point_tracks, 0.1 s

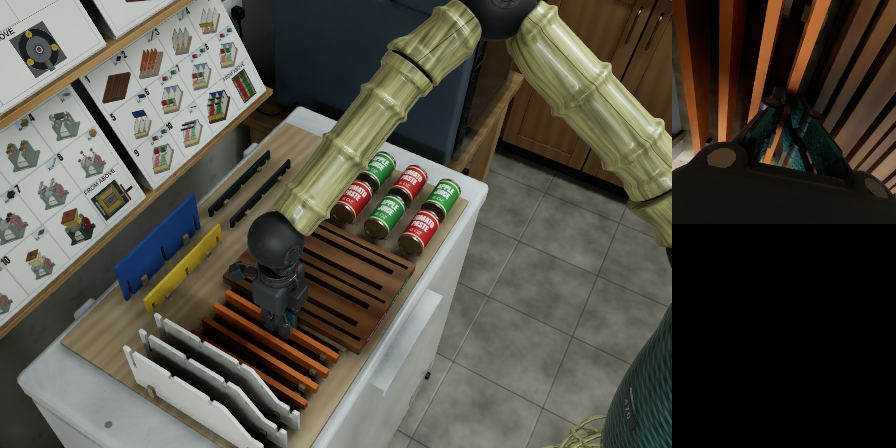R -98 174 1160, -3 65 76, 51 -64 57, 9. Camera 1884, 4 -66 -75
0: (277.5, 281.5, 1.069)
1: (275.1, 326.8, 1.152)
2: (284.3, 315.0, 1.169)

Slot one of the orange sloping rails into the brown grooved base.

0: (277.5, 280.0, 1.066)
1: (276.4, 323.8, 1.151)
2: (282.8, 315.5, 1.162)
